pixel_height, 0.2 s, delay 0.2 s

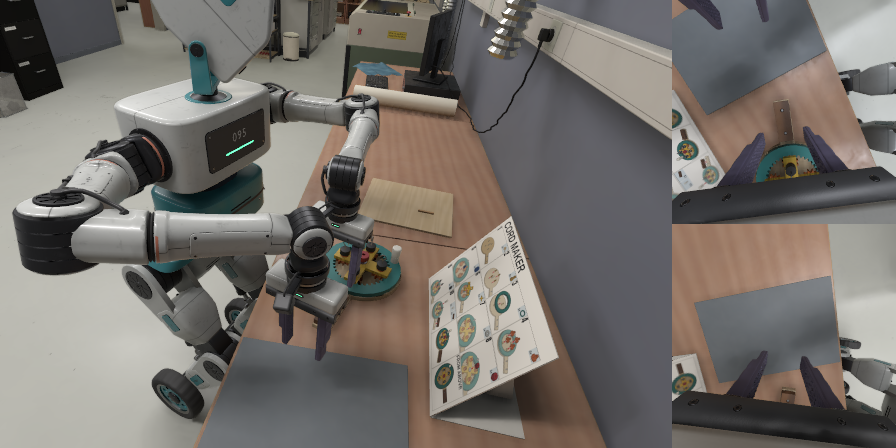R -14 589 430, 0 100 0, -89 0 46, 60. L 45 591 622, 0 100 0, -89 0 46, 70. Base. Camera 730, 5 59 81, 100 -8 0

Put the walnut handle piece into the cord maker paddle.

done
